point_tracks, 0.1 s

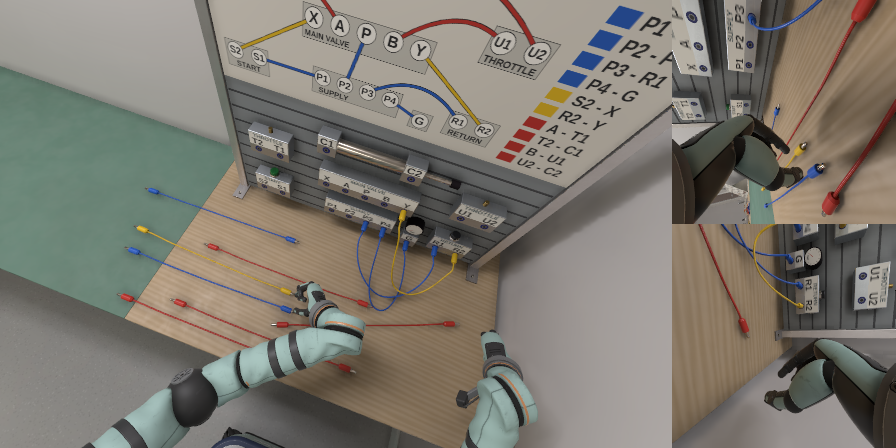R 353 283 698, 48 43 76, 2 -87 49, 13, tips 13 21 105, 13 57 105, 6 36 62. L -92 189 757, -66 36 66, 0 88 -48, 13, tips 13 -21 104, 12 -57 105, 6 -37 62. Base. Camera 809, 11 -49 -86
0: (487.3, 342.1, 0.606)
1: (495.0, 357.9, 0.690)
2: (491.7, 342.1, 0.706)
3: (0.013, 0.021, 0.105)
4: (0.013, 0.057, 0.105)
5: (0.006, 0.036, 0.062)
10: (328.8, 290.2, 0.678)
11: (296.3, 308.1, 0.749)
12: (297.2, 294.2, 0.765)
13: (0.013, -0.021, 0.104)
14: (0.012, -0.057, 0.105)
15: (0.006, -0.037, 0.062)
base: (0.000, 0.000, 0.000)

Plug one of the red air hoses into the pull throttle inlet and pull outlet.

0: (486.6, 340.2, 0.611)
1: (494.4, 356.3, 0.694)
2: (491.1, 340.6, 0.710)
3: (0.013, 0.021, 0.104)
10: (329.0, 289.0, 0.681)
11: (296.7, 306.9, 0.753)
12: (297.5, 293.2, 0.769)
14: (0.012, -0.058, 0.105)
base: (-0.011, 0.000, -0.001)
